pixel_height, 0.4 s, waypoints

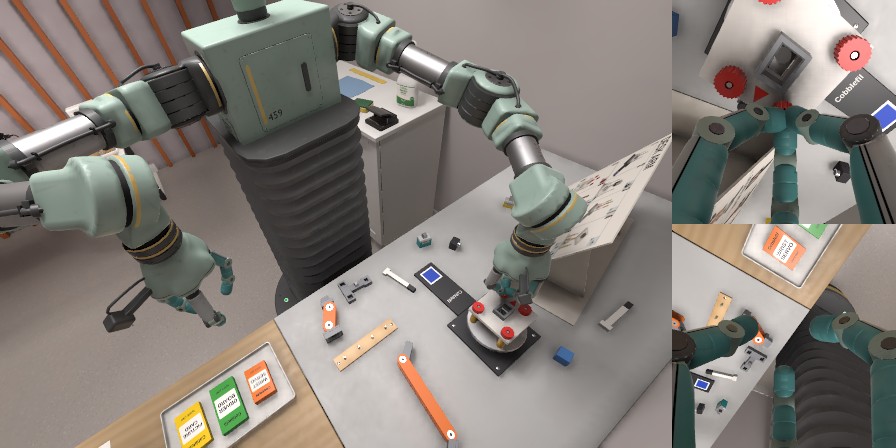R -260 411 240, 0 100 0, -56 0 83, 44, tips 0 -30 146, 26 15 146, -26 15 146. L 273 600 335, 0 100 0, -99 0 -16, 0, tips 0 8 144, 5 -2 143, -6 -2 143. Base. Camera 725, -10 72 69, 99 14 0

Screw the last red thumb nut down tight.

R212303314500500500501t500499500i500500500m500500500 L505288122500627500500t500496498i495502497m506502497 B500500500
